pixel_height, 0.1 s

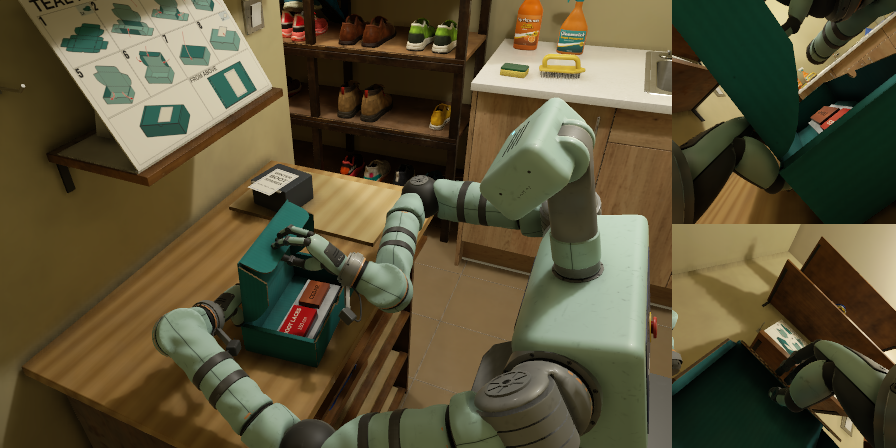R -122 585 772, -91 27 32, -25 -96 9, 16, tips 12 29 104, 18 57 106, 0 58 106. L -193 729 772, 31 85 42, -25 50 -83, 30, tips 13 -18 104, 18 -61 105, 4 -61 105. Base. Camera 767, -2 56 83, 100 4 0

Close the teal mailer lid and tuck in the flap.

R280256170499501495529t501483501i499516497m504516498 L252311037500500500499t500500500i501500500m500501500 B500500500
